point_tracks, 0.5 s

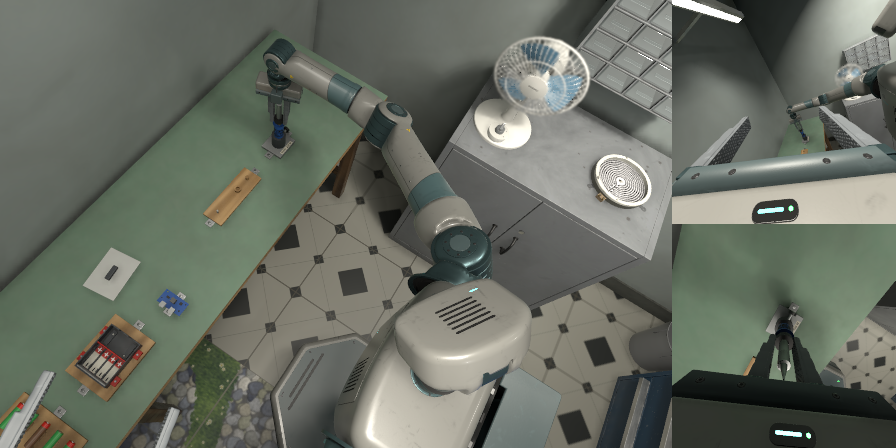R -179 -333 1381, -13 40 91, 97 23 4, 31. L -255 201 496, 24 -84 48, 86 41 29, 128. Base. Camera 2094, 13 -40 -91
0: (278.5, 91.5, 1.273)
1: (270.1, 115.4, 1.380)
2: (285.8, 119.2, 1.382)
10: (50.7, 525.1, 0.438)
11: (172.7, 418.8, 0.518)
12: (39.7, 380.3, 0.475)
base: (0.000, 0.000, 0.000)

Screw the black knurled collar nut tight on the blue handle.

0: (278.2, 91.2, 1.273)
1: (276.0, 114.2, 1.385)
2: (279.2, 119.2, 1.379)
10: (50.8, 524.5, 0.439)
11: (172.7, 418.3, 0.518)
12: (39.8, 379.9, 0.475)
